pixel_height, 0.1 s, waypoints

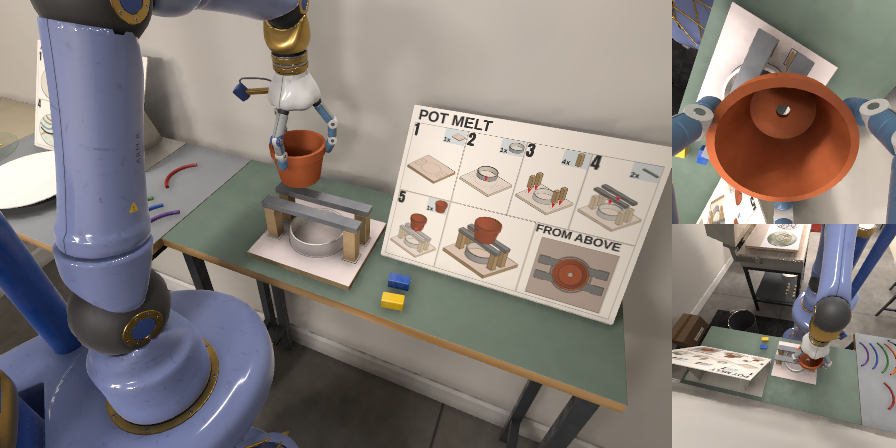R -82 400 700, 1 100 0, 44 -1 90, 96, tips 0 -60 147, 49 27 147, -46 26 147. Base. Camera 606, -2 65 76, 100 3 0

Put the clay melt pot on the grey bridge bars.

R314165190499499500486t500508501i486490499m513492499 B501500500
